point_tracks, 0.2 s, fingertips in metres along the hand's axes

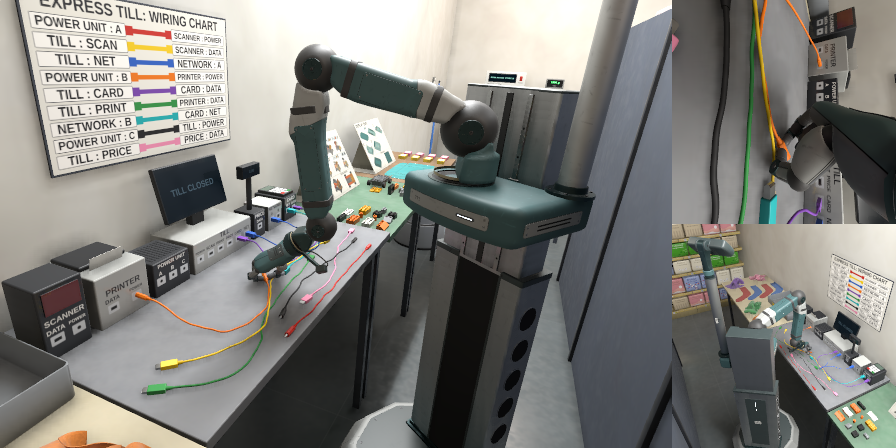R -193 147 1105, -29 57 77, -90 10 -41, 1, tips 18 34 106, 18 56 108, 7 45 64. Base. Camera 1343, 5 -93 -36
0: (270.5, 255.0, 1.012)
1: (266.8, 277.1, 1.109)
2: (259.0, 278.4, 1.100)
3 thumb: (0.018, 0.034, 0.106)
4 index: (0.018, 0.056, 0.108)
5 middle: (0.007, 0.045, 0.064)
base: (0.000, 0.000, 0.000)

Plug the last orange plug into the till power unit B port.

0: (272.6, 258.2, 1.010)
1: (266.3, 277.1, 1.110)
2: (259.2, 278.5, 1.101)
3 thumb: (0.018, 0.039, 0.103)
4 index: (0.019, 0.049, 0.105)
